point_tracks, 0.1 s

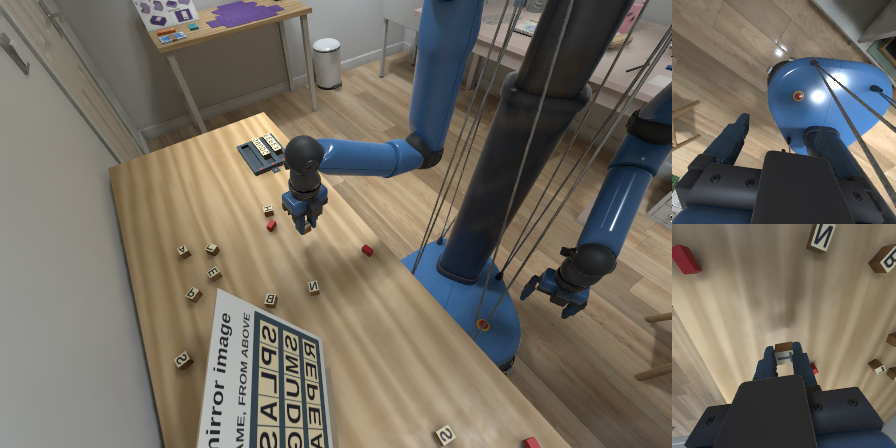R -76 2 766, -6 60 80, -77 47 -42, 25. L 577 220 843, 6 63 77, -84 -38 38, 94. Base. Camera 1448, -6 -63 -77
0: (304.0, 191.1, 0.670)
1: (312.0, 219.7, 0.775)
2: (297.5, 228.1, 0.756)
10: (566.5, 281.5, 0.750)
11: (521.5, 292.8, 0.864)
12: (566.9, 312.7, 0.821)
base: (0.000, 0.000, 0.000)

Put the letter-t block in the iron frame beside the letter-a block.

0: (299.4, 176.1, 0.701)
1: (305.9, 207.1, 0.802)
2: (294.8, 212.8, 0.788)
10: (566.5, 281.4, 0.750)
11: (521.4, 292.6, 0.864)
12: (566.9, 312.5, 0.821)
